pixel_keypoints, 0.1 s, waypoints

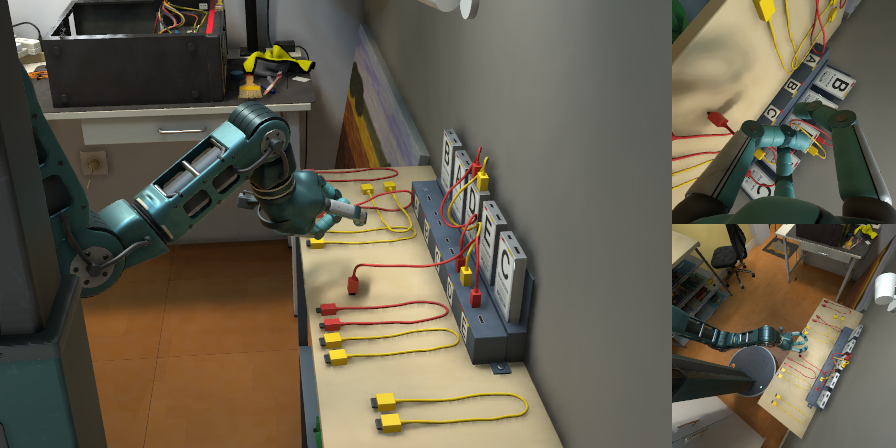R 14 -7 1238, 64 22 74, 50 -84 -19, 27, tips 0 22 124, 19 11 153, -19 11 152. Base. Camera 688, 0 -88 -48

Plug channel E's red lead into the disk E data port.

R454466498498517499518475496t500500499i500500500m499500500 B500500500
